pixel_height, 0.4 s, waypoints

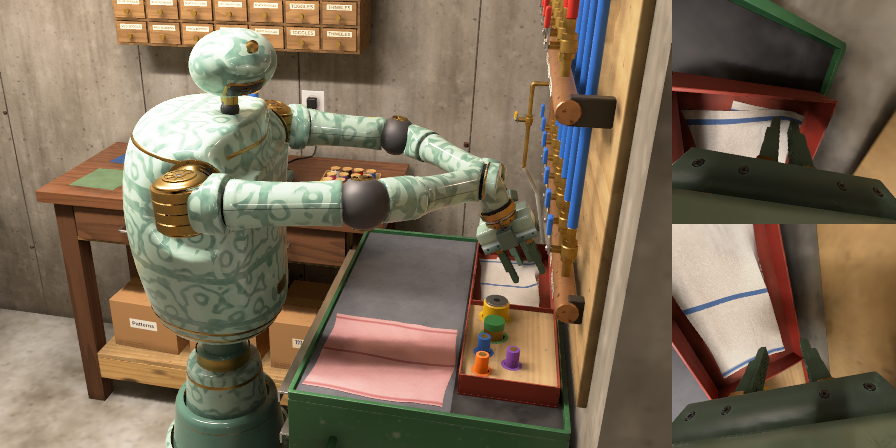R 378 684 1273, 47 88 -12, 85 -48 -20, 44. L 418 744 1449, 46 88 -11, 86 -47 -21, 12. Base. Camera 771, 0 41 91, 100 1 0

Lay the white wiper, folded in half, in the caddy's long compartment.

R526271086500500500500 L536259024499500499504 B500500500
